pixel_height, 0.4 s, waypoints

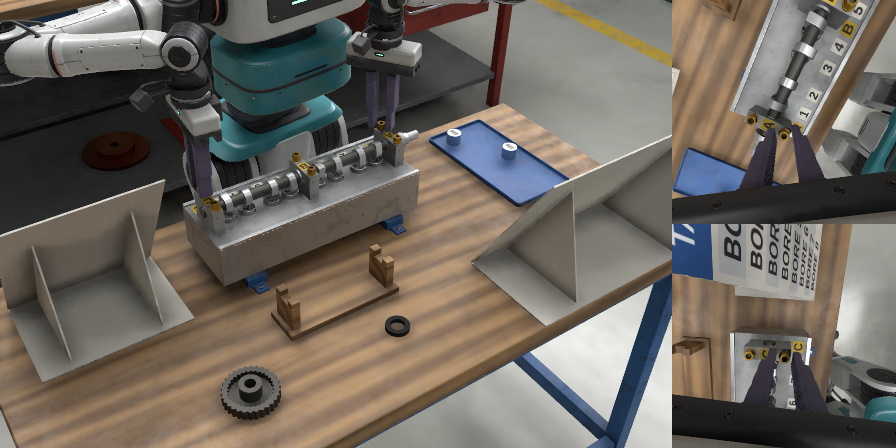R -230 827 1145, 0 100 0, -48 0 88, 23. L 87 826 1351, 0 100 0, -92 0 39, 23. Base. Camera 995, 0 62 78, 100 0 0

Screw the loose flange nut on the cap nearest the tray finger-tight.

R201184168500398500500 L381121168500398500501 B500500500
